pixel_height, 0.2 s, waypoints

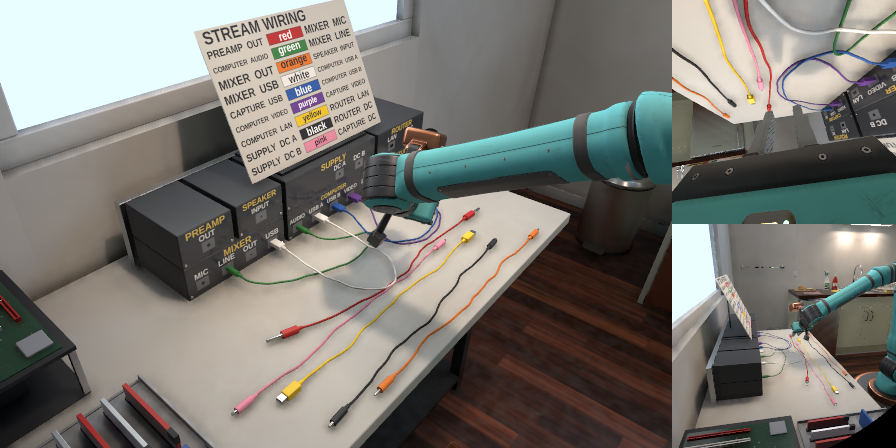R 161 575 892, 33 69 64, -89 -1 46, 26. Camera 677, 0 56 83, 100 0 0

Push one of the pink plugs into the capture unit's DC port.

R429219088504522496500
